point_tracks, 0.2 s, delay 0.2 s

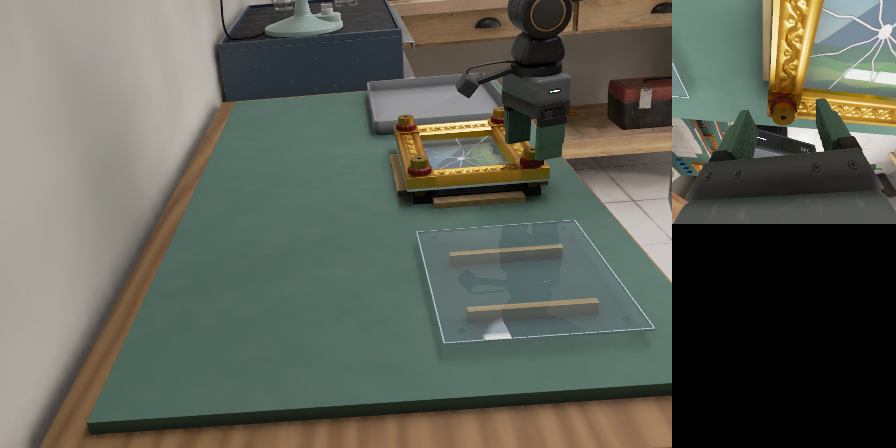R 287 -120 1045, 7 90 42, -30 -38 87, 72. Base. Camera 448, -8 -90 -42
0: (535.6, 58.7, 0.994)
1: (549.4, 150.3, 1.004)
2: (515.3, 132.5, 1.085)
base: (0.000, 0.000, 0.000)

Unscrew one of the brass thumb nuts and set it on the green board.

0: (535.1, 64.1, 0.996)
1: (541.8, 151.6, 1.022)
2: (521.1, 140.6, 1.071)
